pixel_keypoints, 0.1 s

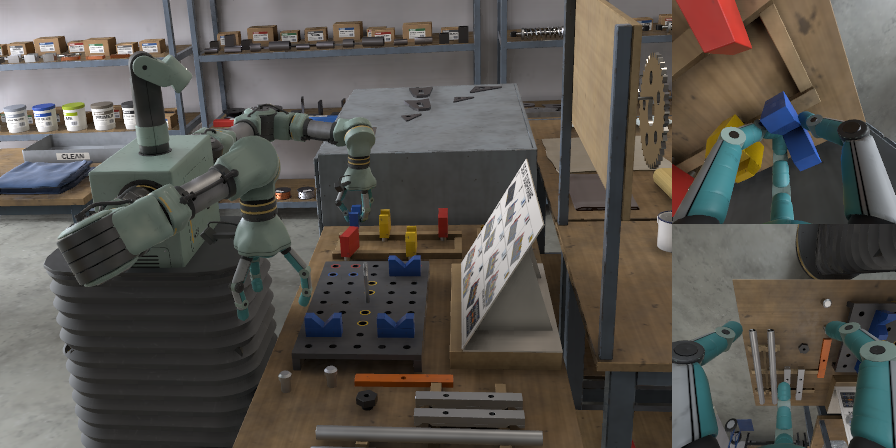R -115 125 1403, 6 93 36, 61 -32 72, 104, tips 0 -60 146, 52 30 147, -52 30 147. L 63 -17 2299, 1 93 36, -99 -4 14, 15, tips 0 26 146, 5 -9 143, -6 -9 142. Base. Camera 867, -7 -93 -35

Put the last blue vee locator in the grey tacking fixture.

R425511500406631498456588501t500500500i500500500m500500500 L520402482516464483523465483t500472486i478518481m520517483 B500500500
